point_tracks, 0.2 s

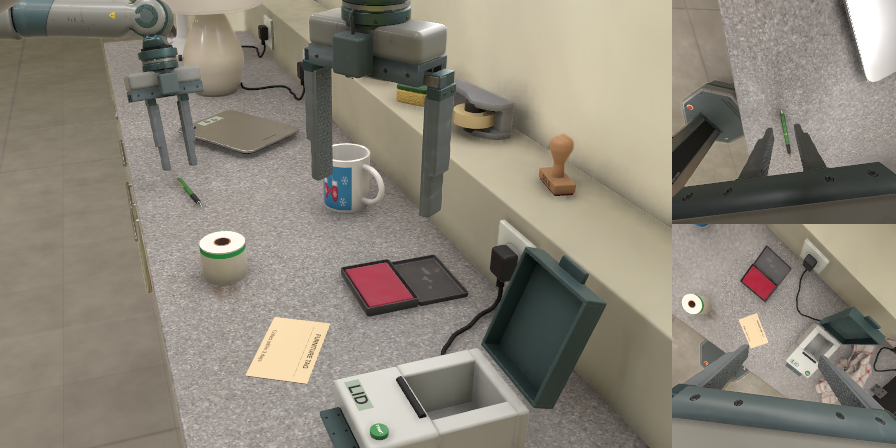R 38 -42 757, 1 89 46, 76 29 -57, 128. L -289 -115 1361, 15 97 20, 89 -22 40, 38. Camera 575, -1 -89 -46
0: (374.3, 66.9, 0.701)
1: (318.2, 164.4, 0.799)
2: (433.4, 202.3, 0.714)
10: (165.2, 94.9, 1.337)
11: (193.3, 157.4, 1.373)
12: (162.7, 163.3, 1.350)

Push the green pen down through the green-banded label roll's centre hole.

0: (374.1, 66.9, 0.701)
1: (318.2, 164.5, 0.799)
2: (433.4, 202.2, 0.714)
10: (165.4, 96.1, 1.338)
11: (193.5, 158.5, 1.373)
12: (162.9, 164.4, 1.350)
